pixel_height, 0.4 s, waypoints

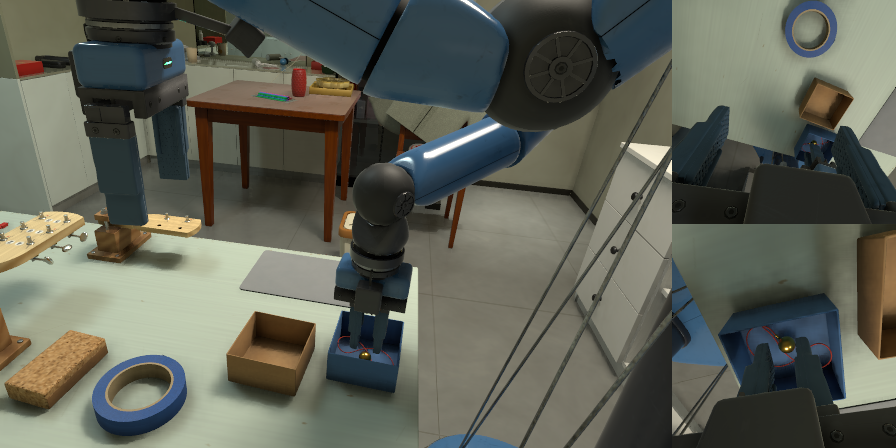R 69 422 487, 0 100 0, -97 0 24, 22. L -158 157 373, 0 100 0, 2 0 100, 94. Camera 483, 3 45 89, 100 -6 0

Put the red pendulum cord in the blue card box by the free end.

R373288140500500500500 L153185327
